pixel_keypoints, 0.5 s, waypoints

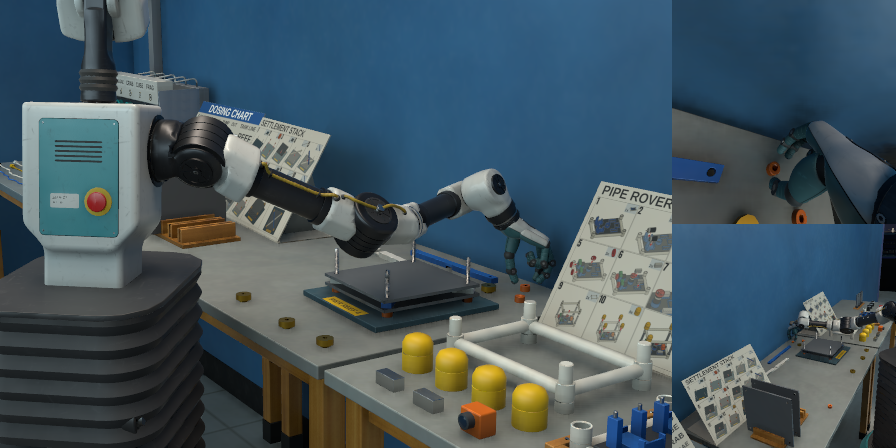R 400 111 2141, 0 97 22, 97 -5 22, 35, tips 15 22 124, 24 72 125, 6 72 125, -10 40 66, -21 39 60. Base. Camera 615, 0 -98 -22

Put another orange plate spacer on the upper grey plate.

R689506502677589502698587502t500502500i500498500m500498500r500500500l500500500 B500500500
